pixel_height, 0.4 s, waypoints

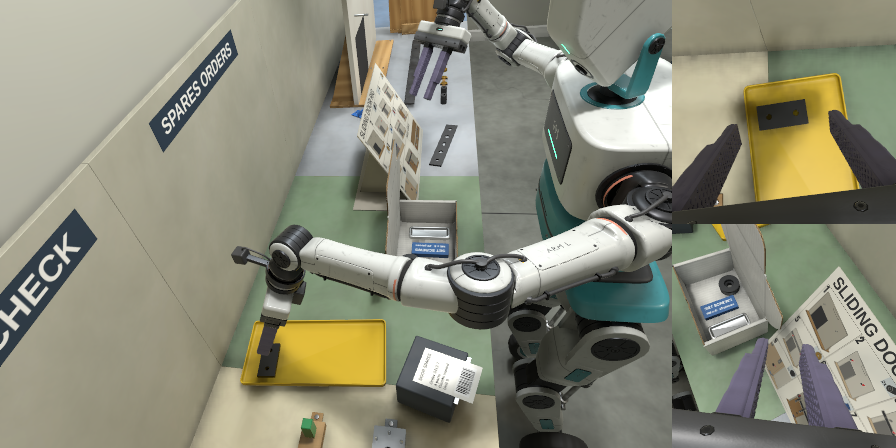R 142 569 1049, -43 78 -44, -72 0 69, 34. L -248 757 503, -39 92 3, 8 0 100, 93. Base. Camera 891, -10 69 72, 99 14 0

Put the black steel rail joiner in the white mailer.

R420092322500500500500 L264348051501499502500 B500500500
